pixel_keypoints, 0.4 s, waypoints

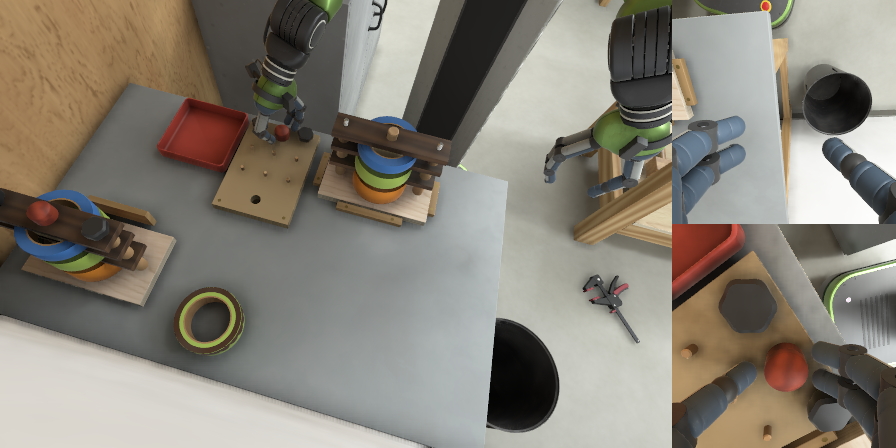R -119 -203 816, -4 40 92, 69 -65 31, 40, tips 0 -29 145, 12 28 146, -12 28 147. L 396 -72 625, -15 48 87, 90 42 -8, 57, tips 0 38 146, 12 -37 146, -12 -36 146. Base. Camera 1521, 6 -42 -91

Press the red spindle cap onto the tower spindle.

R438299502437369504453350499t500507500i500493500m500491500 L796359500756447500715420500t500499499i500500500m500500500 B500501500
